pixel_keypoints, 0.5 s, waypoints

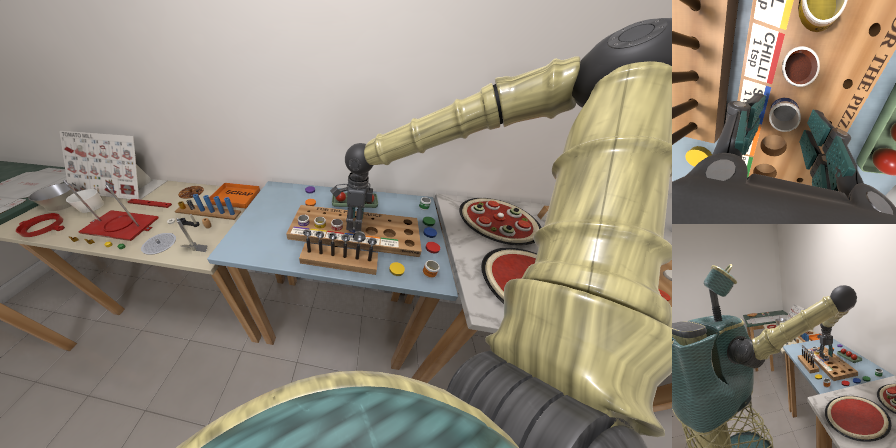R 68 -13 797, 0 75 66, 18 -65 74, 58. Base. Head -24 41. Camera 590, 0 -75 -66

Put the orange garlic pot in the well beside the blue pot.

R546456420541514424542491430 B500500500 E500500
